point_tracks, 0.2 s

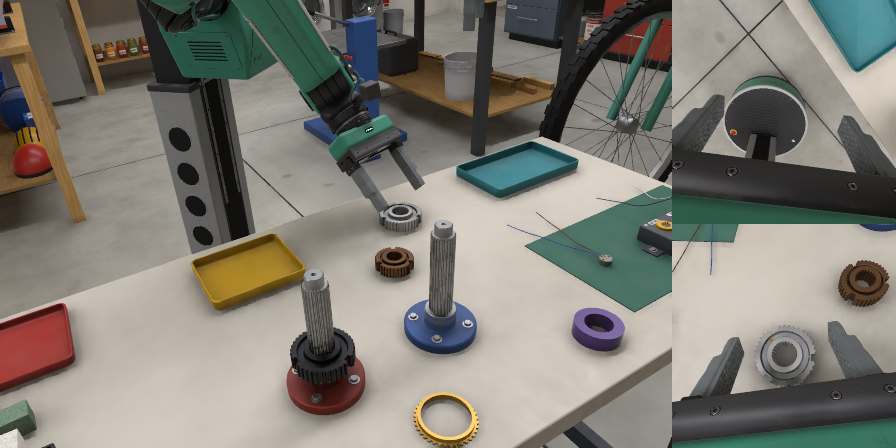R 100 -51 837, 55 83 -7, -70 42 -58, 82. L 261 -391 992, 7 85 52, -35 51 -78, 110. Camera 457, -7 -85 -52
0: (355.9, 129.6, 0.846)
1: (417.1, 179.2, 0.866)
2: (376.7, 203.5, 0.807)
10: (477.4, -55.1, 0.929)
11: (467.8, 23.6, 0.941)
12: (477.8, 9.8, 1.043)

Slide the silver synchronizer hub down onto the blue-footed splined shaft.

0: (354.4, 138.9, 0.851)
1: (418.2, 184.2, 0.882)
2: (376.7, 213.7, 0.809)
10: (477.5, -54.9, 0.929)
11: (467.9, 23.8, 0.940)
12: (477.9, 9.9, 1.042)
